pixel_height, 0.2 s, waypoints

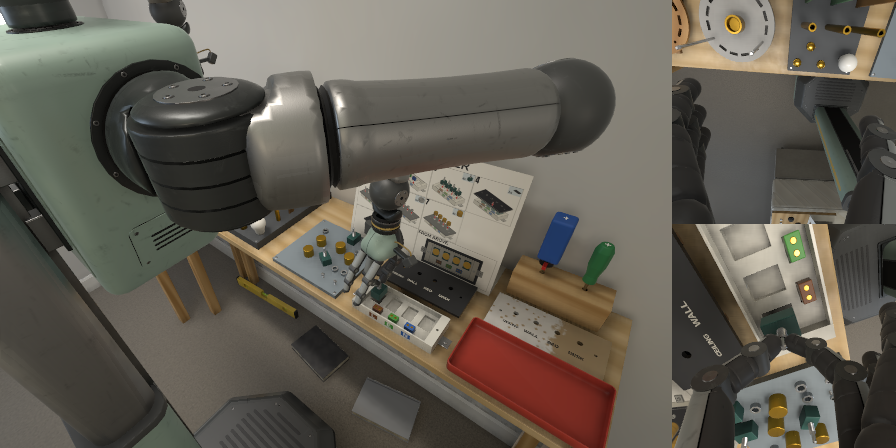R 65 591 549, -7 100 -5, -82 -8 -57, 1, tips 0 -11 145, 23 82 144, 0 8 146, -23 78 145. L -386 305 914, 0 100 0, 77 0 -64, 126, tips 0 76 145, 23 -74 147, 0 -74 147, -23 -74 147. Base. Camera 654, -4 61 79, 100 6 0

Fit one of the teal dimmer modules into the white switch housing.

R378280058500500500499t500508497i500500500m500487494r500500500 L198111349 B500500500
